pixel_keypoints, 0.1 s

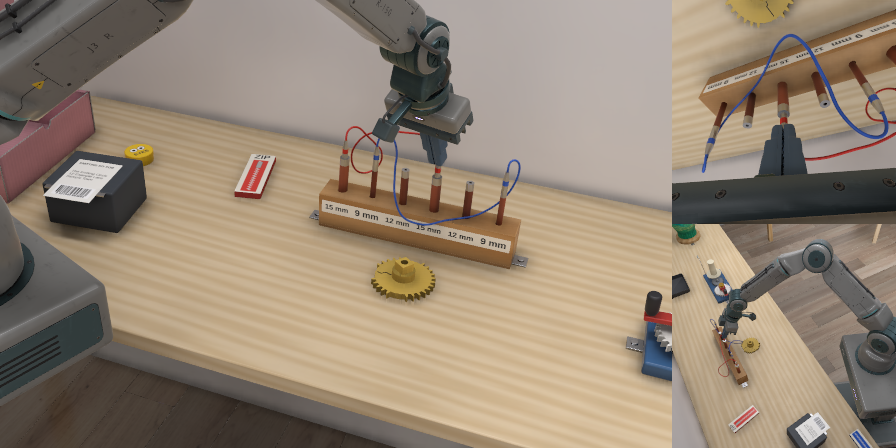R 148 -101 1212, 22 57 79, -81 -34 47, 0. Base. Camera 756, 2 -83 -56

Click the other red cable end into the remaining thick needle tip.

R595309515603408507594403506 B500500500
